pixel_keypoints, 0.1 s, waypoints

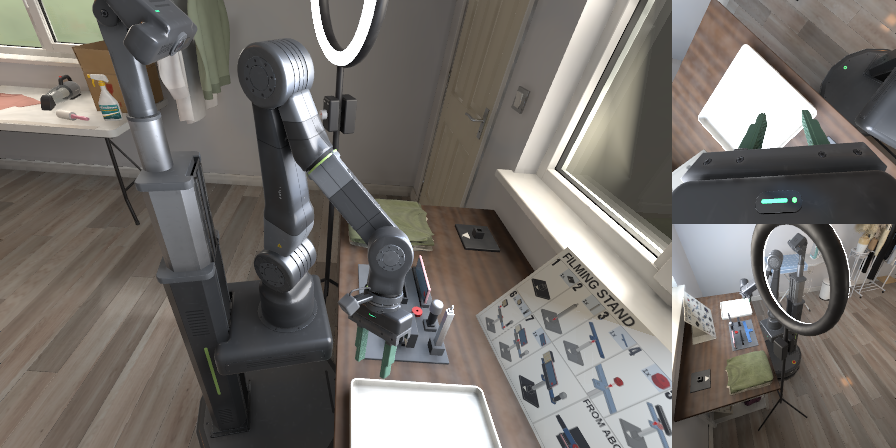R 70 264 621, -11 97 24, -71 -24 66, 50. Base. Camera 743, 6 -81 -59

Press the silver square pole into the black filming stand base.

R546617508554713515527685518 B500500500
